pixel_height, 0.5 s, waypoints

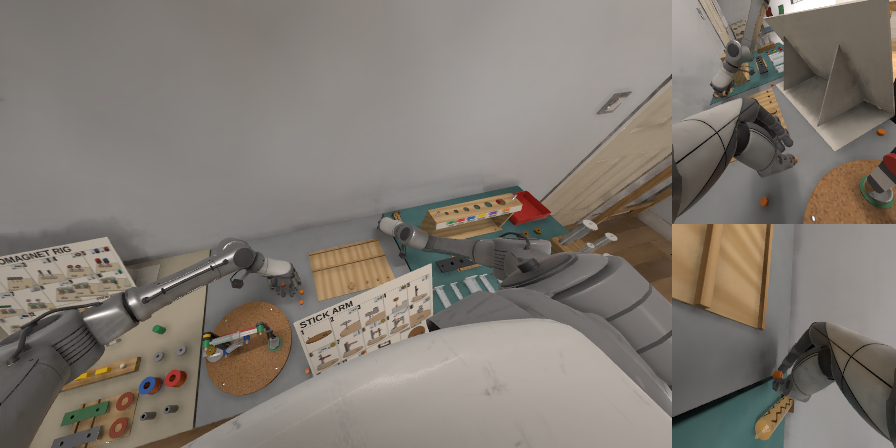R 246 827 623, 34 73 60, -87 0 49, 2, tips 16 37 134, 17 62 135, 7 48 69, -11 46 61. L -164 734 278, 8 95 -30, -96 0 -28, 11, tips 16 -37 134, 25 -64 135, 7 -64 135, -11 -65 131. Base. Head -24 52. Camera 856, 0 79 61, 100 0 0

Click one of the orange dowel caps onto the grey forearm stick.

R371227041447521537498t501509498i501492497m500500500r500500500 L286292121500500500501t500500500i500500500m500500500r500500500 B500500500
